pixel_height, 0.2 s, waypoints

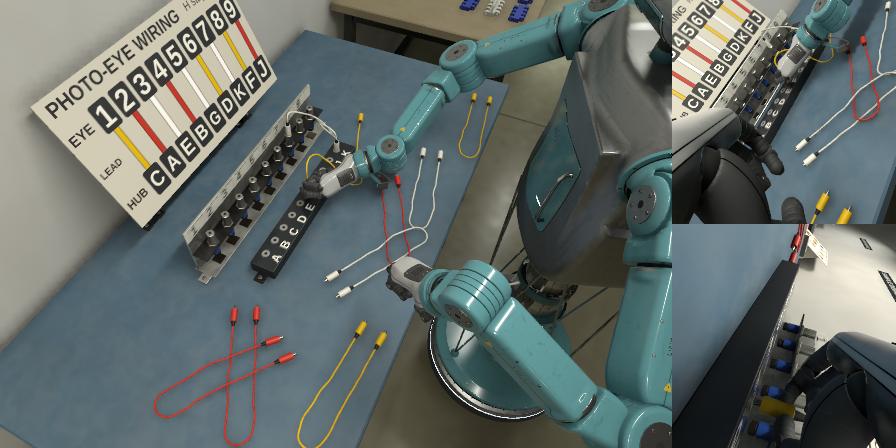R -80 853 757, -80 44 40, -51 -16 -85, 1, tips 13 35 105, 18 57 108, 6 46 62. L 120 715 370, 0 100 0, 59 0 -81, 14, tips 17 -26 107, 17 -68 107, 6 -43 75. Base. Camera 909, 0 80 60, 100 0 0

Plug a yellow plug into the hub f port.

R304185050500500500499t505517490i504481487m500499501 L407300193500500500499t500500500i500500500m500500500
